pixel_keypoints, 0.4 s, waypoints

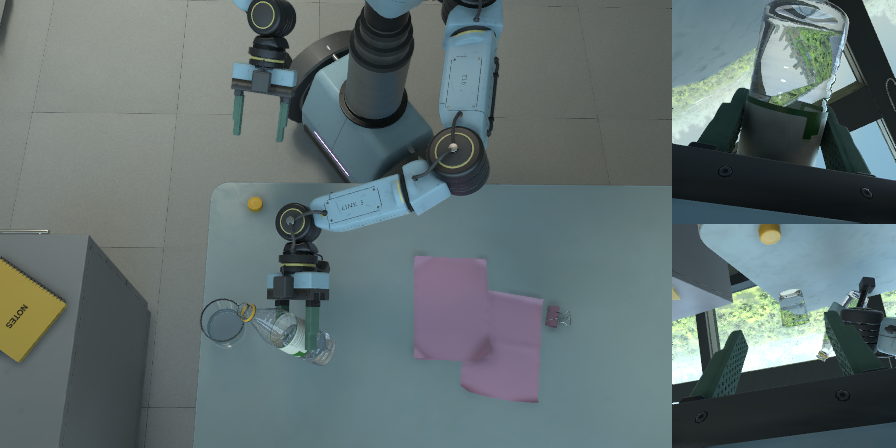R -145 -172 1234, -15 95 26, 99 16 -3, 70. L -69 206 1151, -2 99 -12, 73 -7 -68, 60. Camera 1244, 3 -38 -93

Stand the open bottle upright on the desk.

R430265500 L467571496479677510442668493
